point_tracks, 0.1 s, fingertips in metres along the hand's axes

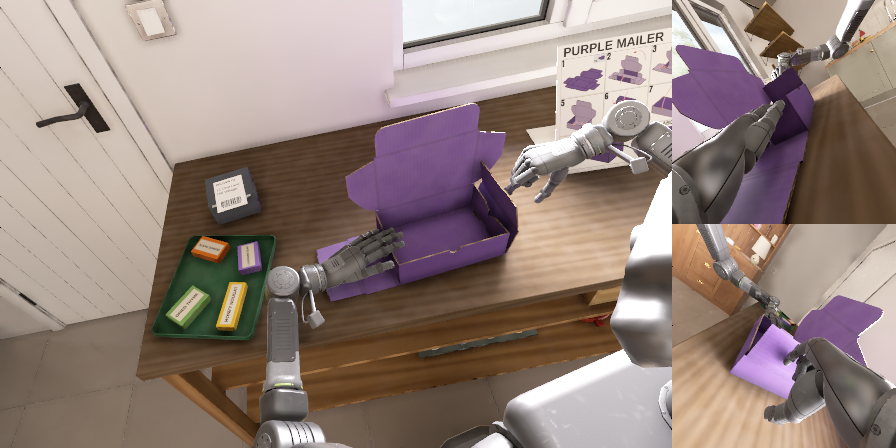R 398 -60 866, -26 67 70, -96 -8 -29, 48, tips 15 2 125, 15 87 126, 6 43 74, -10 40 66, -21 39 59. L 94 117 915, 70 30 64, -58 77 28, 29, tips 56 -104 74, 27 -143 97, 4 -153 102, -18 -147 96, -40 -122 85. Base. Camera 770, -14 -64 -75
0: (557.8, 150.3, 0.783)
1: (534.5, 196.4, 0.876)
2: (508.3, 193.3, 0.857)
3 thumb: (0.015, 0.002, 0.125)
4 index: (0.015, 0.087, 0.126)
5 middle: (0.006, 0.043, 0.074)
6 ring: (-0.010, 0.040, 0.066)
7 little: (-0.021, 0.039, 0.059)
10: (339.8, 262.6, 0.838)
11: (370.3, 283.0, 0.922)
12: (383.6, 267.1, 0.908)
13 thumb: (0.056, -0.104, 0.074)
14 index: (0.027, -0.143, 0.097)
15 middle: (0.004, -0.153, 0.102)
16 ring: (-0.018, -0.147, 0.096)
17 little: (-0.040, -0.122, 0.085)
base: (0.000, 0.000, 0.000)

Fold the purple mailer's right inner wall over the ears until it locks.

0: (549.7, 156.1, 0.792)
1: (521.2, 201.6, 0.882)
2: (498.4, 196.8, 0.858)
3 thumb: (0.015, 0.005, 0.125)
4 index: (0.015, 0.084, 0.126)
10: (342.0, 265.0, 0.847)
11: (372.8, 284.7, 0.929)
12: (382.2, 273.7, 0.921)
13 thumb: (0.055, -0.104, 0.074)
14 index: (0.028, -0.131, 0.109)
15 middle: (0.004, -0.153, 0.101)
16 ring: (-0.022, -0.138, 0.105)
